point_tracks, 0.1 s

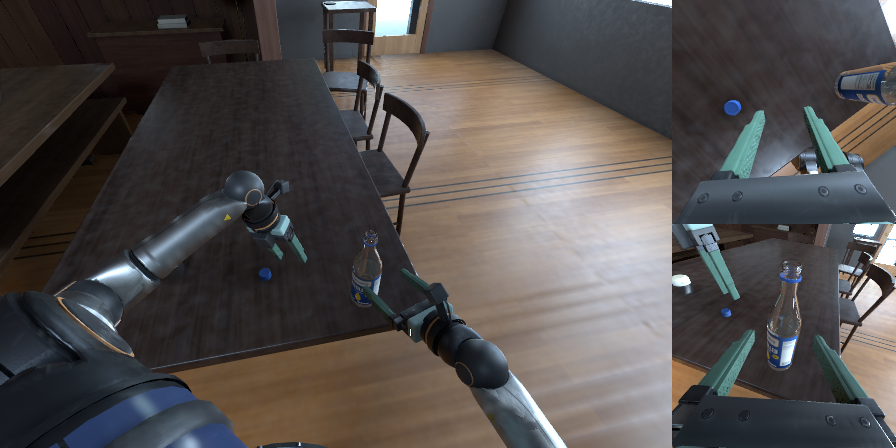R 104 121 611, -42 -33 84, 89 -33 32, 80. L -107 75 706, 24 59 77, 93 9 -36, 53. Camera 675, 0 -71 -70
0: (426.6, 317.6, 0.509)
1: (365.3, 292.3, 0.595)
2: (406.5, 273.1, 0.627)
10: (268.5, 225.1, 0.613)
11: (303.3, 257.0, 0.693)
12: (276.0, 253.1, 0.719)

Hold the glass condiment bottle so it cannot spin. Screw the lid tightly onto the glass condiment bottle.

0: (426.6, 317.6, 0.509)
1: (365.3, 292.2, 0.595)
2: (406.5, 273.0, 0.627)
10: (260.4, 225.3, 0.650)
11: (289.7, 257.3, 0.733)
12: (261.0, 257.5, 0.744)
